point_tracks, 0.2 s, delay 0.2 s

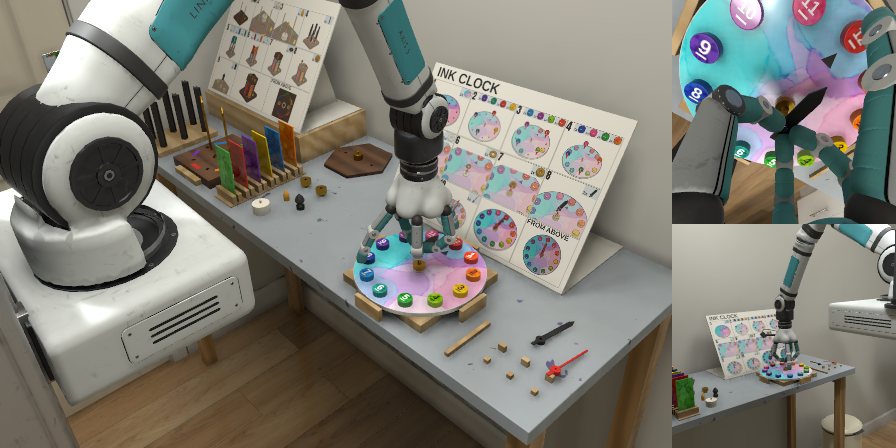R 141 43 1100, 7 83 55, 45 47 -76, 9, tips 0 -12 133, 94 -30 143, 7 10 133, -7 11 133, -93 -30 143. Base. Camera 721, -7 -83 -55
0: (417.8, 187.8, 1.034)
1: (413.0, 244.2, 1.112)
2: (422.4, 252.8, 1.089)
3: (0.000, -0.012, 0.133)
4: (0.094, -0.030, 0.143)
5: (0.007, 0.010, 0.133)
6: (-0.007, 0.011, 0.133)
7: (-0.093, -0.030, 0.143)
base: (0.000, 0.000, 0.000)

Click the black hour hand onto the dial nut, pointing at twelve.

0: (418.4, 190.7, 1.036)
1: (415.1, 248.2, 1.110)
2: (421.4, 254.1, 1.095)
3: (0.000, -0.008, 0.130)
4: (0.094, -0.031, 0.143)
5: (0.006, 0.007, 0.131)
6: (-0.005, 0.007, 0.130)
